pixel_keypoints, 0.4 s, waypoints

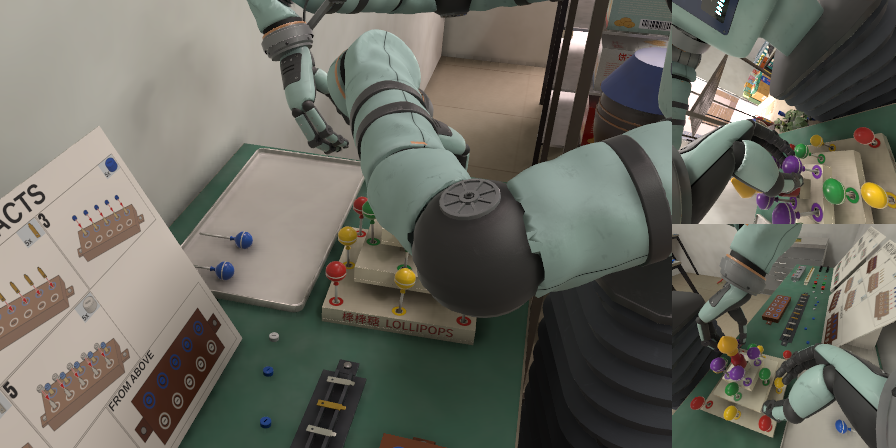R 9 -120 924, 64 60 47, -30 77 -57, 32, tips 13 17 105, 20 62 105, 5 62 106. L 116 -37 865, -7 72 69, -88 29 -39, 20, tips 12 -21 105, 20 -54 106, 5 -54 105. Base. Camera 1398, 2 -84 -54

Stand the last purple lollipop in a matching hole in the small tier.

R442260500512340499501378501t500500500i500500500m500500500 L624306473586444473622427479t500506500i500492500m500493500 B500500500
